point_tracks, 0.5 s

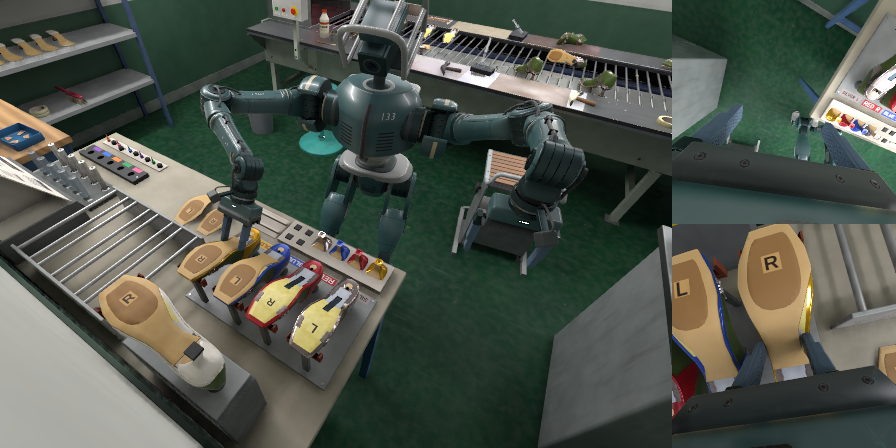R -282 48 889, -29 91 31, -85 -39 35, 52. L 323 54 641, -3 69 72, -94 -27 22, 110. Base. Camera 1620, 3 -69 -72
0: (241.0, 199.7, 0.852)
1: (242.1, 245.8, 0.876)
2: (222.7, 235.1, 0.901)
10: (526.2, 206.4, 0.554)
11: (464.9, 241.2, 0.655)
12: (534.0, 260.2, 0.626)
base: (0.000, 0.000, 0.000)

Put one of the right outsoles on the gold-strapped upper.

0: (241.2, 200.0, 0.853)
1: (244.3, 247.2, 0.874)
2: (220.9, 234.3, 0.905)
10: (526.3, 206.4, 0.554)
11: (464.9, 241.2, 0.655)
12: (534.0, 260.2, 0.626)
